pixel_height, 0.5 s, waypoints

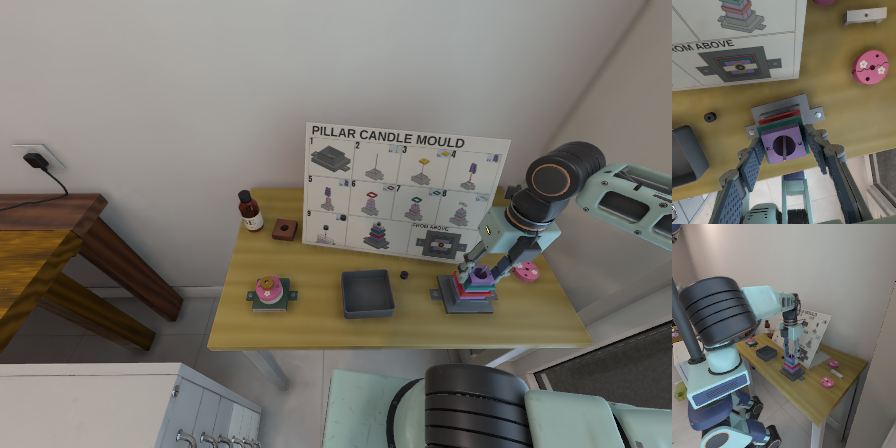R 310 518 291, 0 100 0, 100 0 1, 60. Base. Camera 621, 0 77 64, 100 0 0

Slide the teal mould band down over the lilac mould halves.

R479273102500500500513 B500500500
